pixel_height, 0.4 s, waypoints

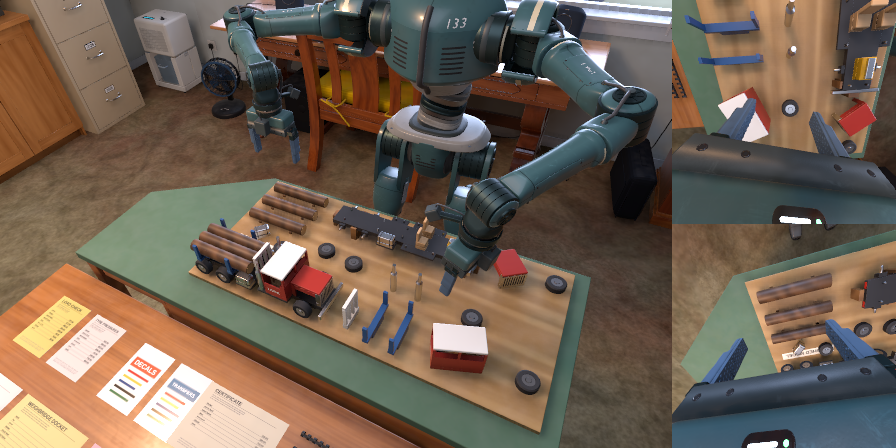R -196 657 960, 0 100 0, 87 0 -49, 110. L 195 681 546, -10 99 11, 72 0 70, 76. Base. Camera 845, -4 69 72, 100 6 0

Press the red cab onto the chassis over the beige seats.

R276151188 L469323131503437506500
